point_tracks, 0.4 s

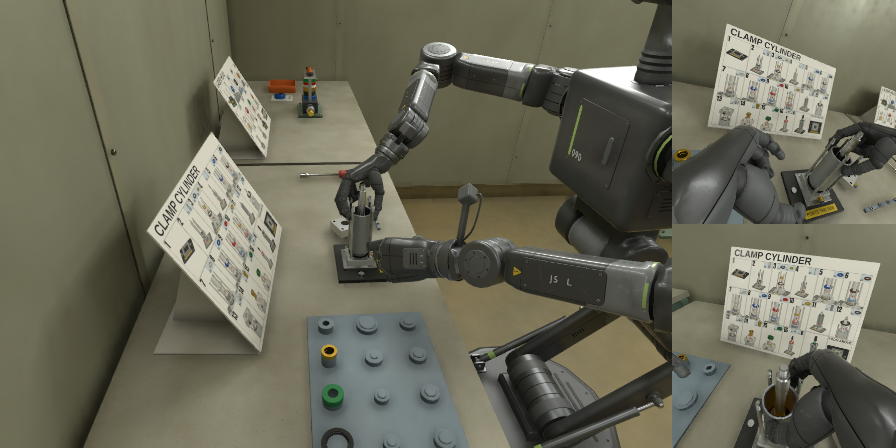R 53 -21 955, -2 100 0, -100 -2 -2, 40, tips 14 17 124, 24 72 126, 6 72 126, -11 43 56, -22 42 50. L 104 43 824, -8 0 100, 100 -3 8, 39, tips 15 -9 124, 15 -84 125, 7 -43 74, -10 -40 66, -22 -39 59. Base. Camera 614, 2 -85 -53
0: (360.5, 158.6, 0.955)
1: (372.9, 213.6, 0.955)
2: (345.8, 213.0, 0.954)
3: (0.014, 0.017, 0.124)
4: (0.024, 0.072, 0.126)
5: (0.006, 0.072, 0.126)
6: (-0.011, 0.043, 0.056)
7: (-0.022, 0.042, 0.050)
10: (405.7, 249.8, 0.704)
11: (405.5, 245.4, 0.827)
12: (374.7, 246.4, 0.822)
13: (0.015, -0.009, 0.124)
14: (0.015, -0.084, 0.125)
15: (0.007, -0.043, 0.074)
16: (-0.010, -0.040, 0.066)
17: (-0.022, -0.039, 0.059)
base: (0.000, 0.000, 0.000)

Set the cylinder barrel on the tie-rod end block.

0: (360.4, 162.2, 0.959)
1: (369.6, 216.8, 0.959)
2: (348.7, 216.4, 0.959)
3: (0.015, 0.020, 0.124)
4: (0.024, 0.071, 0.125)
5: (0.006, 0.071, 0.125)
7: (-0.021, 0.042, 0.050)
10: (405.9, 249.7, 0.704)
11: (405.6, 245.4, 0.826)
12: (374.9, 246.4, 0.821)
13: (0.015, -0.010, 0.124)
17: (-0.021, -0.039, 0.059)
